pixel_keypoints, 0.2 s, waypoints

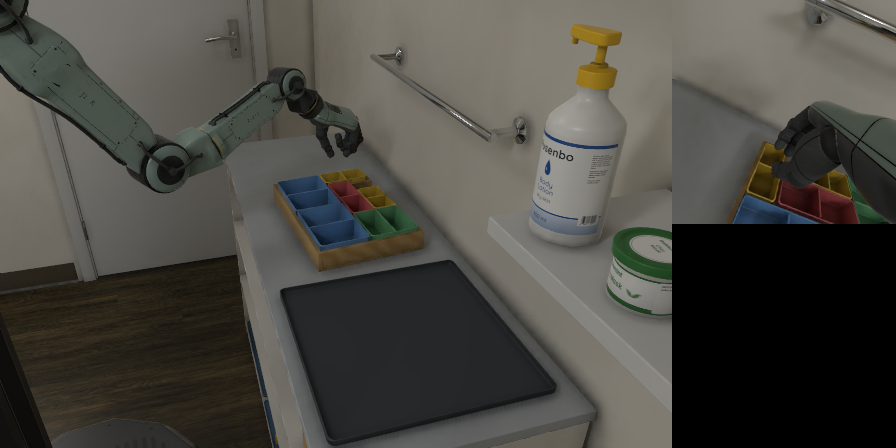R 5 -191 1461, 2 70 71, 95 -23 20, 19, tips 19 37 149, 31 75 150, 8 75 150, -13 48 75. Base. Camera 686, -1 -87 -49

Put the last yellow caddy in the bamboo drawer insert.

R494314479486378480503373481t500500500i500500500m500500500r500500503
